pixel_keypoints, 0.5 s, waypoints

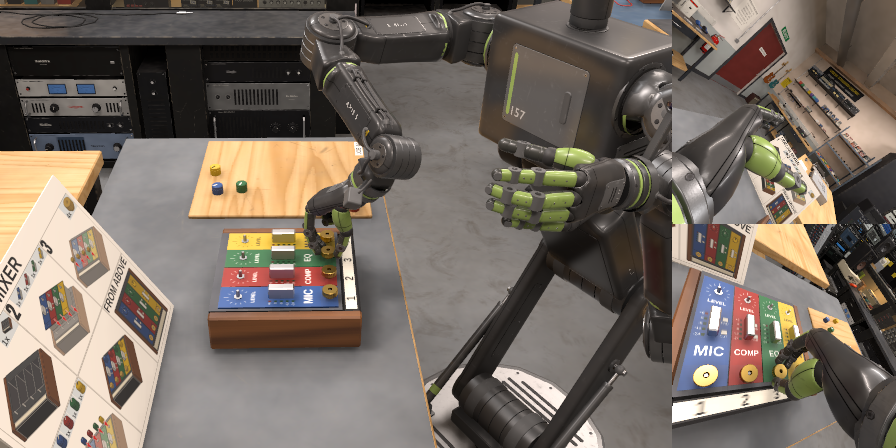R -14 41 1179, -2 84 55, -88 -27 39, 19, tips 15 28 125, 24 62 126, 6 63 126, -10 42 56, -22 41 51. L 189 -69 766, -95 -25 18, 28 -41 87, 96, tips 15 12 123, 21 -106 124, 4 -106 125, -13 -107 122, -28 -104 102. Base. Camera 782, 2 -83 -55

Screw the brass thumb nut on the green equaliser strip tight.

R493445500505542498478528503t501495500i500509500m500507500r500498506l500499504 L776445500670382500663434500 B500500500
